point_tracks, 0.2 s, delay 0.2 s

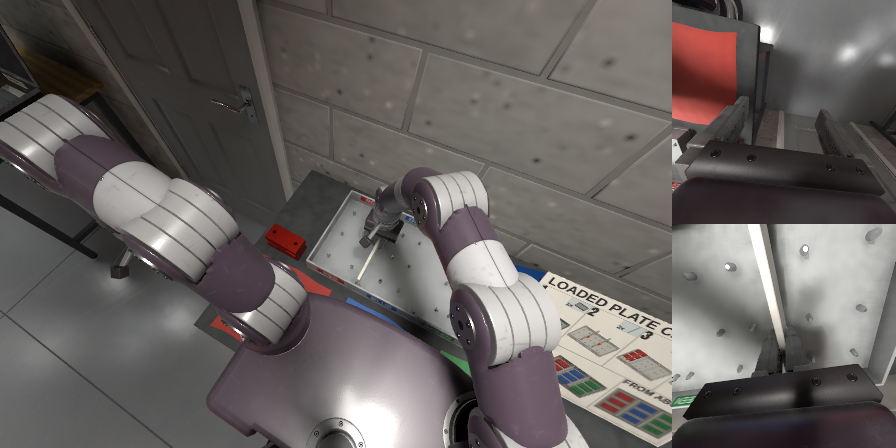R 130 53 898, 0 50 86, -88 -41 24, 12. L -416 94 766, 0 51 86, -88 -41 24, 94. Base. Camera 872, 0 -51 -86
0: (383.9, 220.2, 0.794)
1: (383.0, 243.0, 0.894)
2: (373.3, 238.4, 0.902)
10: (147.4, 237.7, 0.663)
11: (156.4, 249.9, 0.780)
12: (189.6, 269.5, 0.753)
base: (0.000, 0.000, 0.000)

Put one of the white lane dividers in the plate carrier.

0: (383.4, 222.0, 0.802)
1: (380.8, 243.5, 0.904)
2: (374.8, 240.7, 0.908)
10: (147.4, 237.8, 0.663)
11: (156.4, 249.9, 0.780)
12: (189.6, 269.5, 0.753)
